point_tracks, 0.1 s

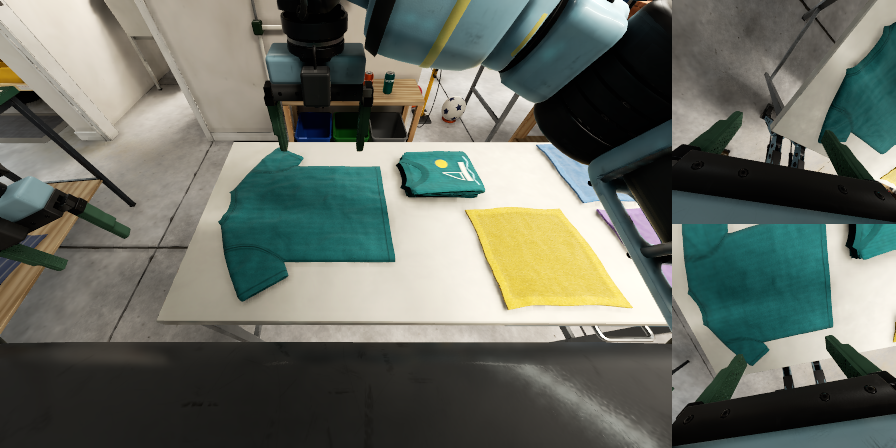R -23 -131 355, 0 57 82, 100 0 0, 110. L -427 39 386, 24 54 81, 89 -46 4, 110. Base. Head 0 55. Camera 1304, 0 -57 -82
0: (315.4, 48.8, 0.257)
1: (279.7, 140.5, 0.355)
2: (361.8, 140.5, 0.355)
10: (-17.5, 203.2, 0.290)
11: (122.5, 228.2, 0.389)
12: (52.2, 263.4, 0.384)
base: (0.000, 0.000, 0.000)
head: (0.000, 0.959)

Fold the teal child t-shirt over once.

0: (315.4, 49.0, 0.257)
1: (279.8, 140.6, 0.355)
2: (361.8, 140.6, 0.355)
10: (18.9, 208.7, 0.306)
11: (145.0, 231.4, 0.401)
12: (80.1, 265.8, 0.400)
